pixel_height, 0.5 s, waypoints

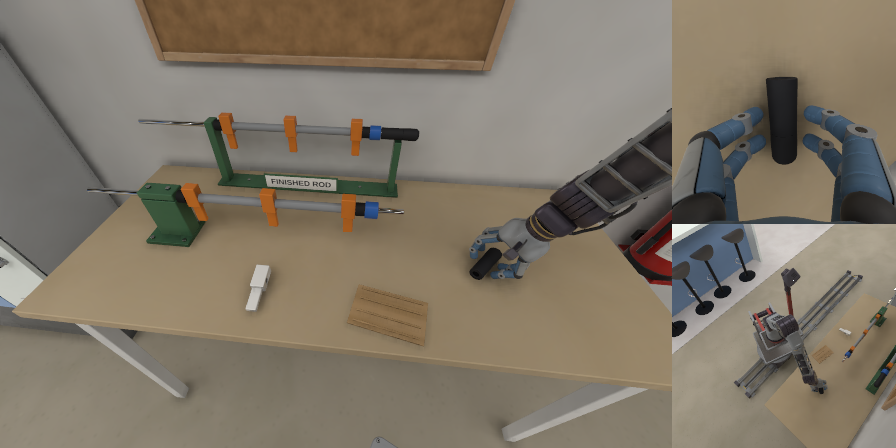R 376 538 430, -21 95 23, -63 -31 71, 45, tips 19 -30 146, 18 30 146, -18 30 146, -18 -30 146. Base. Head 30 44. Camera 561, 0 69 72, 100 0 0

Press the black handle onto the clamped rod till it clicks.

R488259024500500500484t500508501i500491501m500492501r500508501 B500500500
